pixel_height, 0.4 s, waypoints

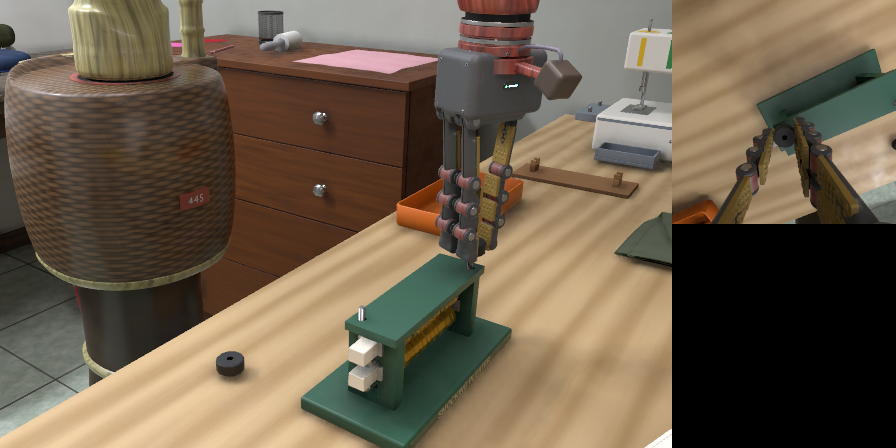R 140 254 600, -1 100 1, -86 -1 -52, 25. Camera 383, 0 38 93, 100 -1 0

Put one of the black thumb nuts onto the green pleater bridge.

R472240119500500500493
